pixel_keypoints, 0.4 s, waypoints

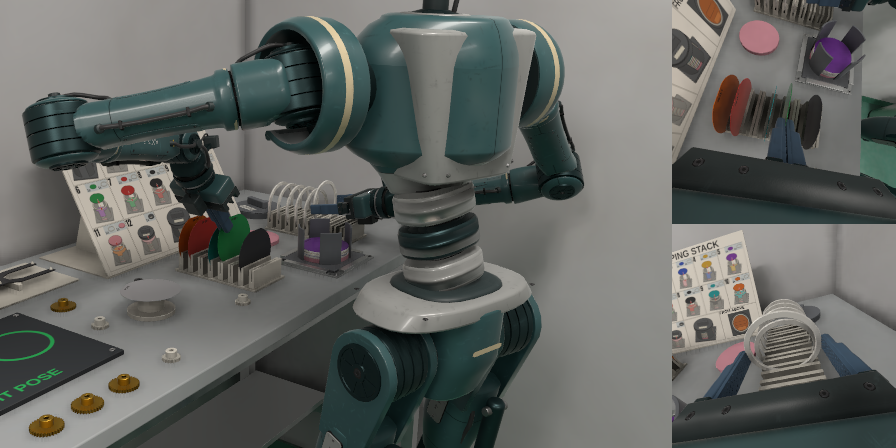R -16 -44 1743, -85 1 52, 51 -22 83, 98. L -207 1 1441, 27 64 72, 86 17 -48, 0. Base. Camera 533, 4 -96 -29

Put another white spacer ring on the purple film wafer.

R538430481479458485505443483 L362375486395446484386445485 B500500500
